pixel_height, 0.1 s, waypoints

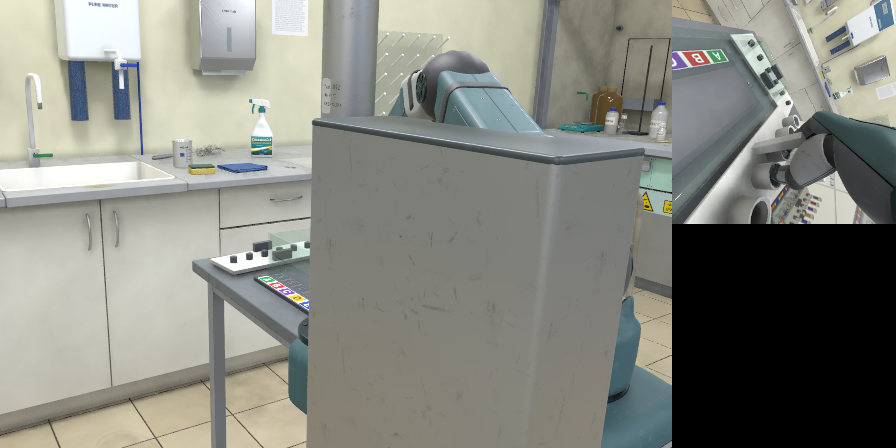R 84 369 1306, 27 95 18, -55 0 83, 4, tips 16 34 124, 16 61 125, 6 44 68. Base. Camera 464, 1 25 97, 100 -3 0

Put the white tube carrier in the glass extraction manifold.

R361210165501499498496t502517494i503483494m500500496 B500500500
